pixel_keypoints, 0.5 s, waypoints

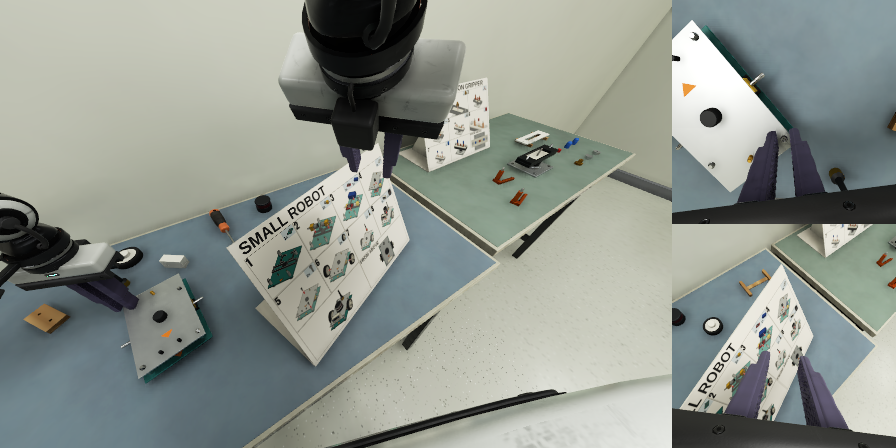R 50 -85 318, 18 18 97, 95 23 -22, 36. L -453 169 480, 0 70 72, -98 13 -13, 16. Base. Camera 1371, 0 -70 -72

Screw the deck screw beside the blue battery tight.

R531322500 L243571502279624491299610512 B500500500
